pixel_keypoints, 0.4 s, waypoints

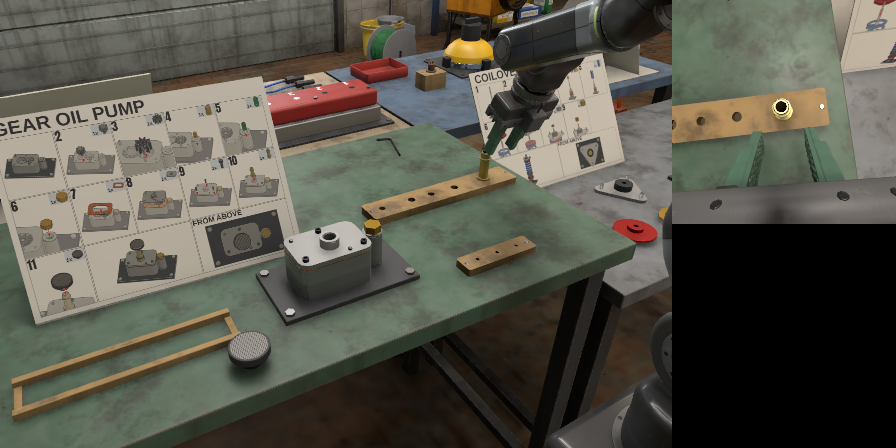R 311 -149 1060, -15 58 80, 91 -24 34, 39. Camera 1401, -3 -84 -54

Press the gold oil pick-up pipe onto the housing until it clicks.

R685319513647394512672385511
